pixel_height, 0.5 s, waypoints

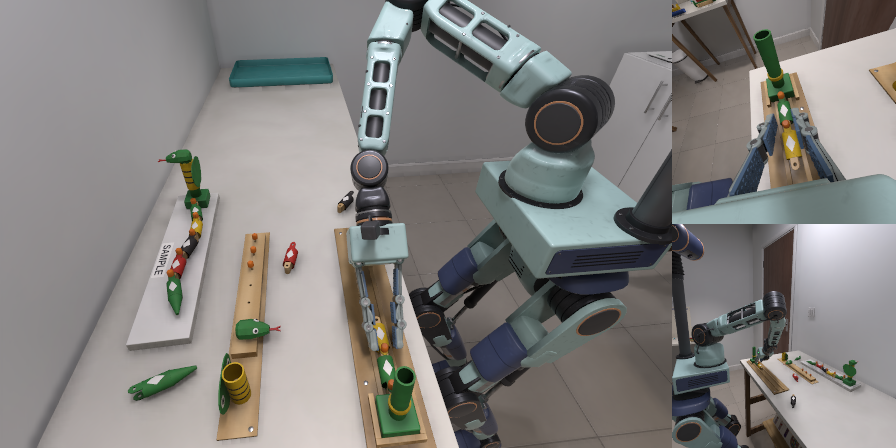R 76 523 348, 7 66 -75, -99 -1 -10, 28. Base. Camera 589, -1 63 77, 100 1 0

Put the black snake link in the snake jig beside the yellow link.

R379303091501469500524 B500500500
